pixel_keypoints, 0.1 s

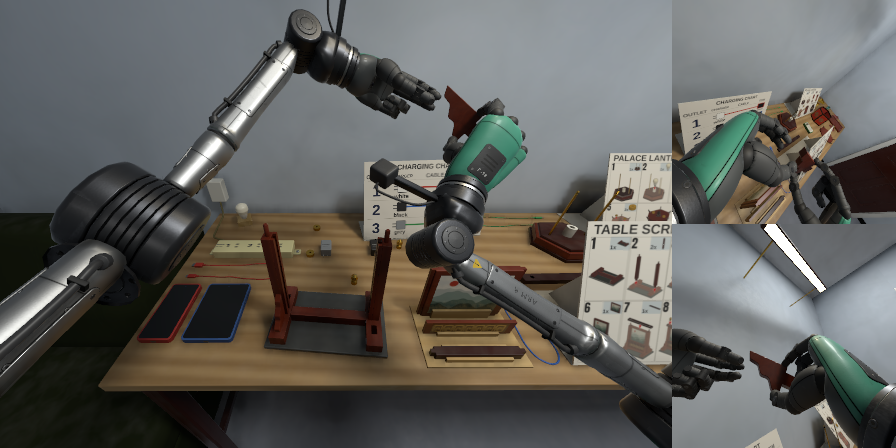R 208 -153 377, 22 -55 81, 56 -61 -57, 25, tips 14 18 124, 15 73 125, 6 45 62, -10 43 56, -22 42 51. L 155 -211 403, 80 57 -19, -45 36 -82, 29, tips 15 -25 124, 24 -68 125, 6 -68 126, -10 -40 66, -22 -40 59. Base. Head 0 30. Camera 1335, 0 -81 -59

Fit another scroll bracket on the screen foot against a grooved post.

R652387500622365489639341512t502517497i502484497m500500500r500499500l500500500 L546275480605323480607325468t500496500i500504500m500506500r500500499l500500500
